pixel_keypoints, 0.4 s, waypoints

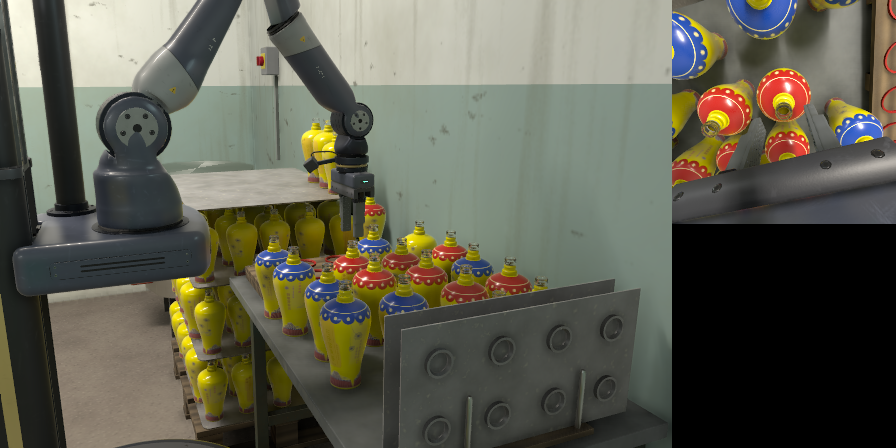R 33 9 1213, 1 97 24, -42 -21 88, 47. Base. Camera 504, -1 -97 -23

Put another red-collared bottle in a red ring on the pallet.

R515445507522535507508524506 B500500500
